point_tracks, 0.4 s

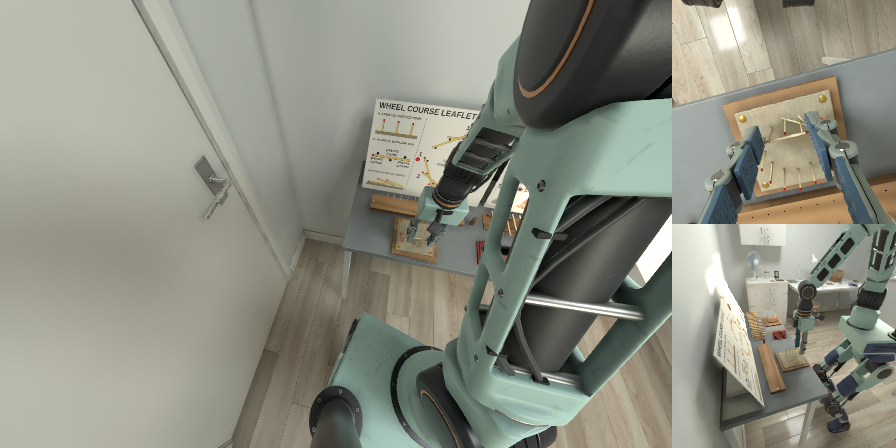R 248 40 652, 1 54 84, -98 -18 13, 46. Camera 649, 0 -54 -84
0: (435.3, 212.8, 0.551)
1: (431.7, 238.9, 0.648)
2: (408.6, 234.6, 0.656)

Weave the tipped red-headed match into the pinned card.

0: (432.5, 217.2, 0.567)
1: (428.7, 241.8, 0.664)
2: (407.6, 237.9, 0.672)
